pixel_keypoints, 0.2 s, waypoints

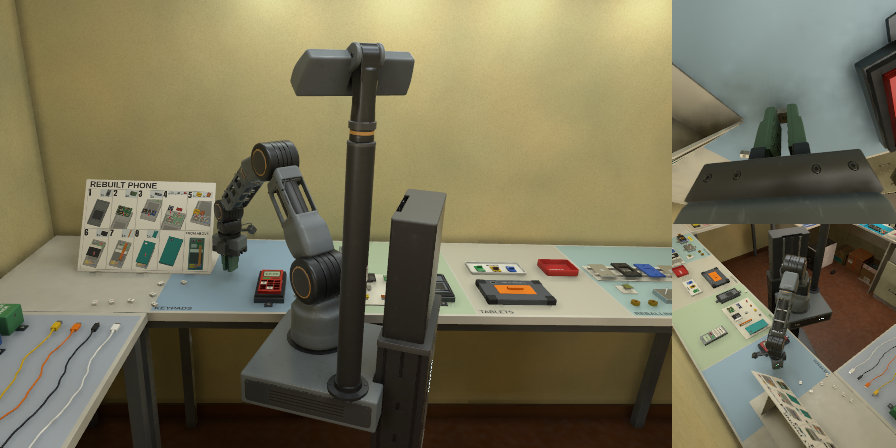R -335 132 1606, -4 94 35, 92 18 -36, 12. Base. Camera 735, 4 -94 -35

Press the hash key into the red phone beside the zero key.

R395496489393549488398550492
